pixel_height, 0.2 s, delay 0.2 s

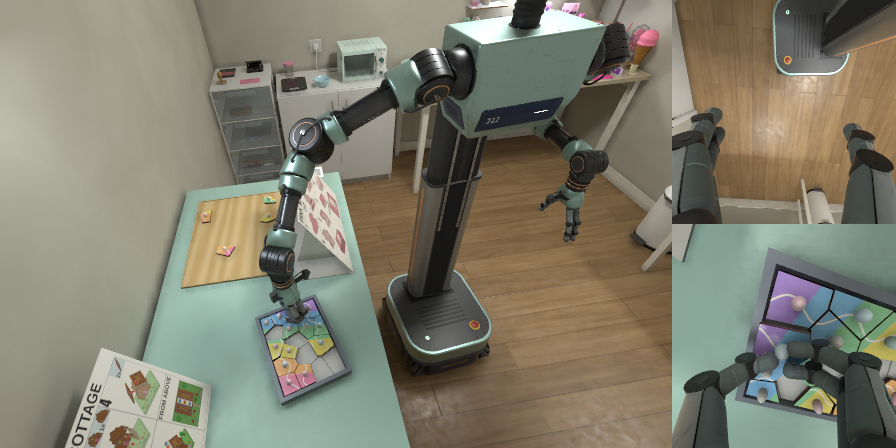R -178 888 562, 1 100 0, 70 -1 -72, 5, tips 0 -14 130, 12 11 131, -12 6 129. L 695 845 853, -3 100 0, -18 0 98, 126, tips 0 75 145, 12 -74 147, -12 -74 147. Base. Camera 930, -4 69 72, 100 5 0

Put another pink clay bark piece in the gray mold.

R291313033500500500495t500503498i500495497m500501500 L555221085 B500500500
